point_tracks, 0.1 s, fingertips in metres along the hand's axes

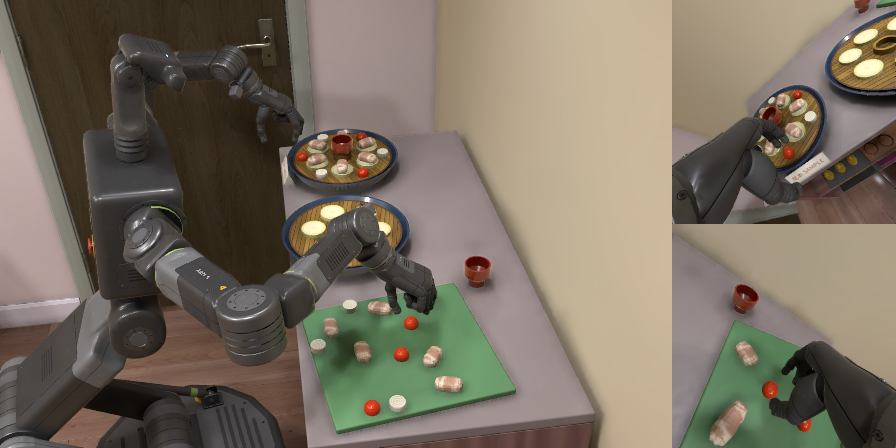R 145 161 1494, 5 82 58, 100 1 -10, 24, tips 15 20 124, 15 74 125, 6 44 74, -10 40 66, -22 39 60. L -141 -220 1949, 5 82 58, -100 7 -2, 62, tips 15 -8 124, 24 -85 126, 6 -86 126, -10 -40 66, -22 -39 60. Base. Camera 1063, -5 -81 -58
0: (411.0, 257.4, 1.425)
1: (398.9, 306.4, 1.496)
2: (421.9, 306.9, 1.492)
3 thumb: (0.015, 0.020, 0.124)
4 index: (0.015, 0.074, 0.125)
5 middle: (0.006, 0.044, 0.074)
6 ring: (-0.010, 0.040, 0.066)
7 little: (-0.022, 0.039, 0.060)
10: (274.4, 92.1, 1.880)
11: (262.4, 136.8, 1.948)
12: (295.1, 134.6, 1.950)
13 thumb: (0.015, -0.008, 0.124)
14 index: (0.024, -0.085, 0.126)
15 middle: (0.006, -0.086, 0.126)
16 ring: (-0.010, -0.040, 0.066)
17 little: (-0.022, -0.039, 0.060)
base: (0.000, 0.000, 0.000)

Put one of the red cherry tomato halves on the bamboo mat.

0: (411.2, 259.8, 1.429)
1: (399.1, 308.5, 1.500)
2: (422.1, 309.1, 1.496)
3 thumb: (0.014, 0.020, 0.124)
7 little: (-0.021, 0.039, 0.060)
10: (274.3, 92.1, 1.879)
11: (262.4, 136.8, 1.948)
12: (295.1, 134.6, 1.949)
13 thumb: (0.015, -0.007, 0.124)
17 little: (-0.021, -0.039, 0.060)
